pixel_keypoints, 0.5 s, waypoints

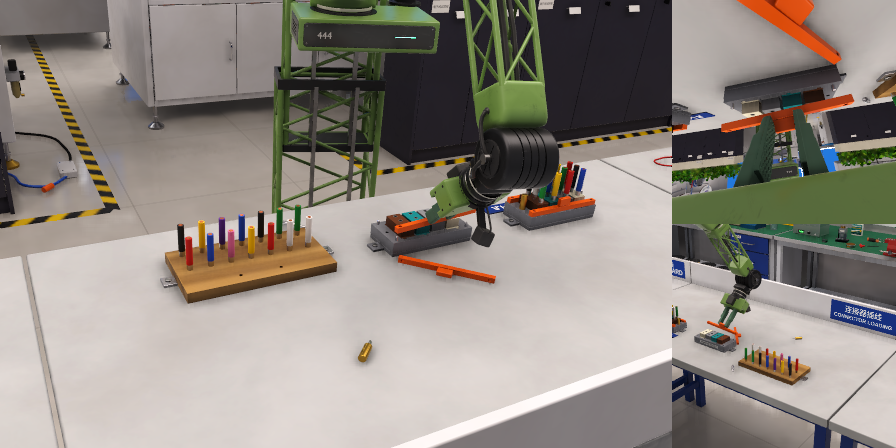R 175 -13 1163, -32 33 89, -89 23 -41, 25. Base. Camera 583, 6 -89 -46

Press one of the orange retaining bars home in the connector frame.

R635455513602489506593491515 B500501500
